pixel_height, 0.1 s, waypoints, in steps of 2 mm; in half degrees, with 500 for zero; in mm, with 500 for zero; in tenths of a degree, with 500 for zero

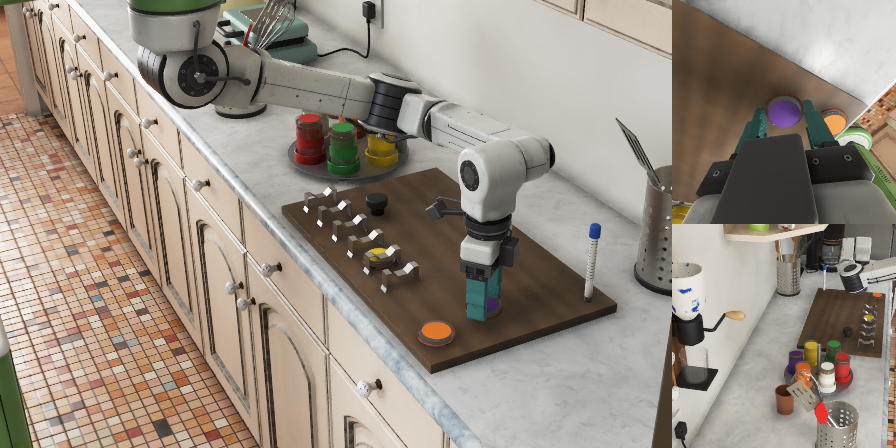R 199 870 1300, 0 100 0, -45 0 -89, 54. Base. Camera 1824, -2 49 87, 100 3 0

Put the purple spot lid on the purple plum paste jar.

R476283482501499500490 B500500500
